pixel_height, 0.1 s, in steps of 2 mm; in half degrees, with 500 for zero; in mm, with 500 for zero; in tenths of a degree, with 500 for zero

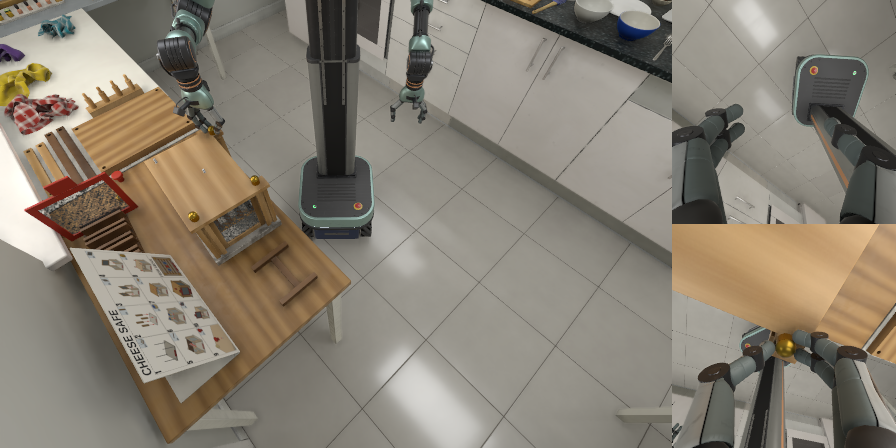R -389 693 751, 0 100 1, -91 -1 40, 20, tips 0 -19 145, 12 18 146, -12 19 146. L 263 905 1020, 0 100 0, -100 0 0, 90, tips 0 54 145, 12 -53 147, -12 -53 147. Base. Camera 1734, -2 86 51, 100 2 0

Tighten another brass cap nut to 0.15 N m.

R210127521500444500509t500496500i500506500m500503500 L406117415500500500501t500500501i500500500m500500500 B500500500
